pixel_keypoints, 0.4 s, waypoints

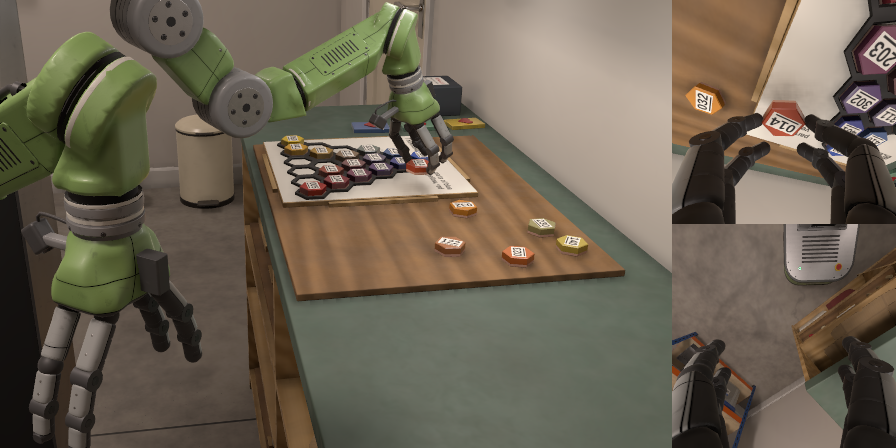R -182 138 692, -2 92 40, 45 -35 82, 126, tips 18 -74 147, 18 74 147, -18 74 147, -18 -74 147. L 164 -121 1466, 28 78 56, -57 -33 75, 45, tips 18 30 147, 18 -31 147, -18 -24 146, -18 24 146. Base. Camera 554, 2 -92 -40

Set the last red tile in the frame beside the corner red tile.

R276550500227808500340677500 L495311509504390505521400514t500496499i500506499m500500500r500501500 B500500500
